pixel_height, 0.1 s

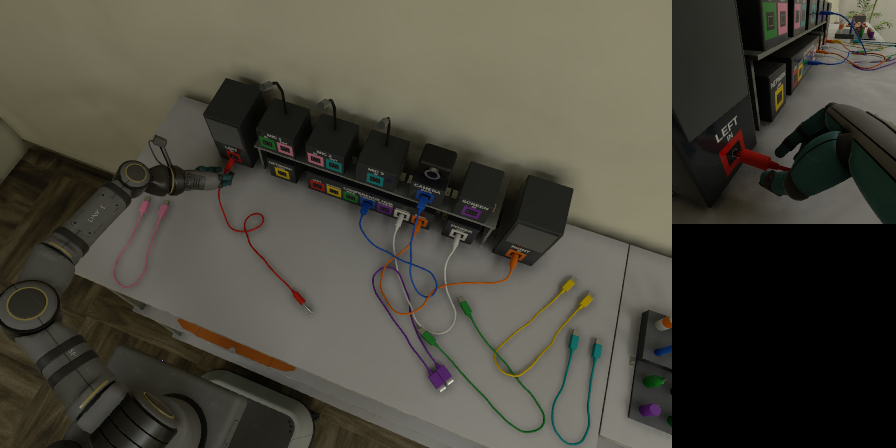R -274 965 587, 27 71 65, 93 -1 -38, 10, tips 13 23 104, 13 55 105, 5 37 62. Base. Camera 1000, -1 91 42, 100 1 0

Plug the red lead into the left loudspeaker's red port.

R223172034500500500501i500500500m500500500
